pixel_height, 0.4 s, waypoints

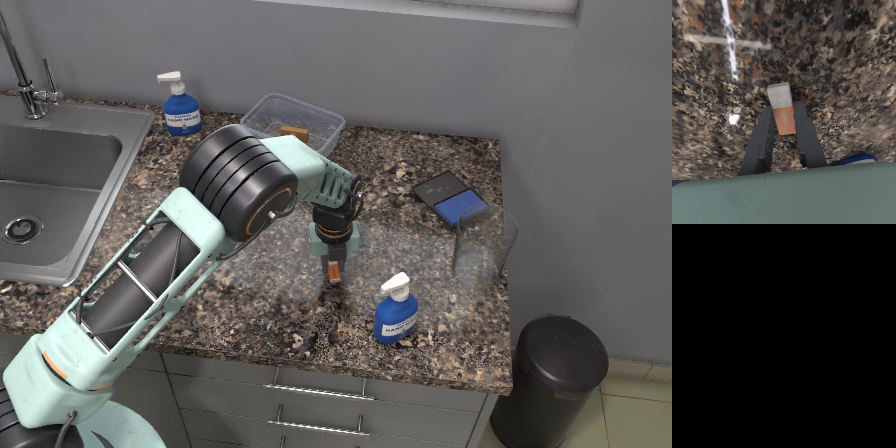R 18 1041 805, 0 100 0, 99 0 17, 19. Camera 1049, 2 75 67, 100 -2 0

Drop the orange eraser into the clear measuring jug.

R397236110506504493492
